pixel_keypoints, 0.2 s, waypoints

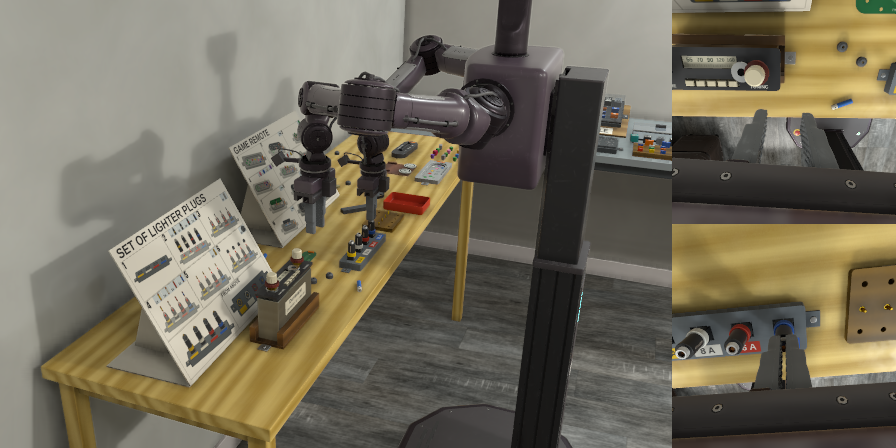R 97 -25 2024, -1 92 40, 38 -37 85, 4. L -46 2 1639, -1 92 39, 44 -35 83, 32. Base. Camera 1661, 1 -92 -40

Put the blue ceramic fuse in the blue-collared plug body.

R535424500531488497536481502 L478424500484494500473506500 B500500500
